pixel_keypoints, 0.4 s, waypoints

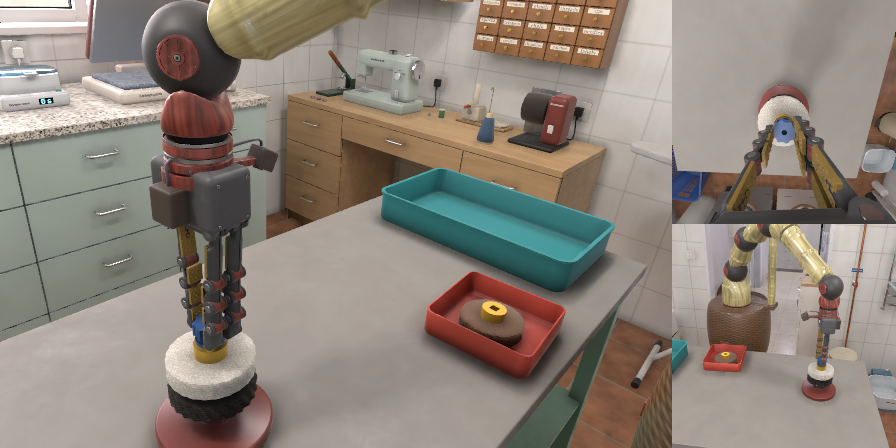R -139 102 556, -6 90 43, 79 30 -53, 31. Camera 501, 6 -90 -43

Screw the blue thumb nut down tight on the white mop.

R367489501374628493371645508
